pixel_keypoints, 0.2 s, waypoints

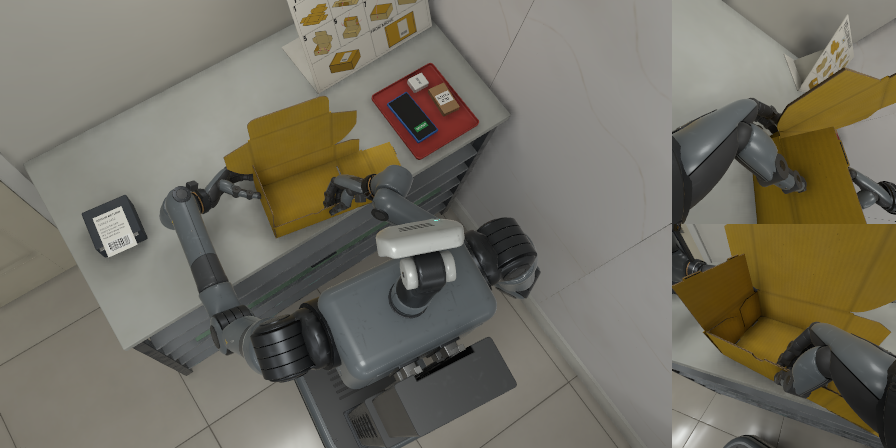R -12 -42 1618, -44 66 61, -53 -73 42, 0, tips 17 38 122, 24 52 124, 6 51 124, -13 50 121. L -208 -109 1607, 99 3 15, 8 72 -69, 81, tips 17 3 124, 28 -94 125, 6 -95 125, -17 -96 120. Base. Camera 1572, 4 -33 -94

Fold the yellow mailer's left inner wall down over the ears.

R515427503496480503492472503t502528486i500491497m500492496r500497499 L376440493425452502420418499t501499500i500501500m500500500r500500501 B500500500
